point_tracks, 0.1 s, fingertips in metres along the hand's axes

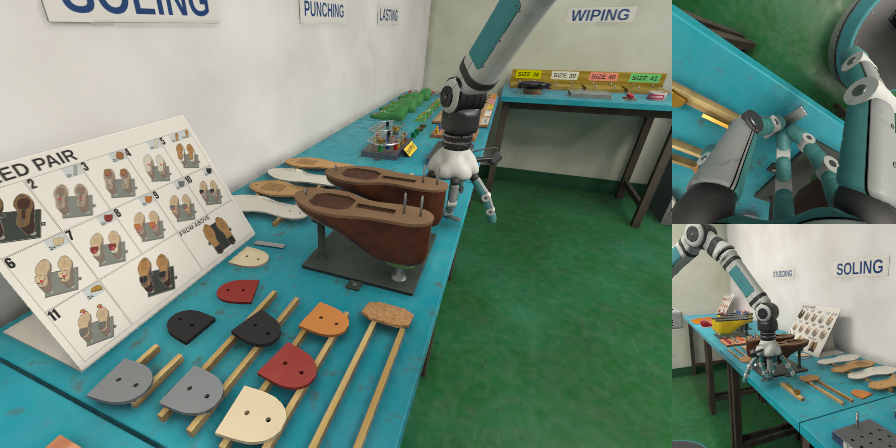R 252 -30 831, 1 88 48, -69 35 -63, 4, tips 0 -11 145, 93 -30 143, 7 7 146, -6 7 146, -97 -31 141. Base. Camera 1209, -1 -88 -48
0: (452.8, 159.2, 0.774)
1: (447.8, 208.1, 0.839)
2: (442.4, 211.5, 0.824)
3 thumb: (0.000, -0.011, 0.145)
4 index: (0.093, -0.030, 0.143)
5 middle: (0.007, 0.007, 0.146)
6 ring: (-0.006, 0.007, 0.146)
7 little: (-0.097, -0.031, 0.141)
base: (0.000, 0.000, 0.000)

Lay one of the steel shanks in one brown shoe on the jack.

0: (452.3, 146.1, 0.758)
1: (446.7, 197.2, 0.822)
2: (442.3, 200.0, 0.809)
3 thumb: (0.000, -0.008, 0.144)
5 middle: (0.004, 0.005, 0.144)
6 ring: (-0.003, 0.005, 0.143)
7 little: (-0.097, -0.031, 0.142)
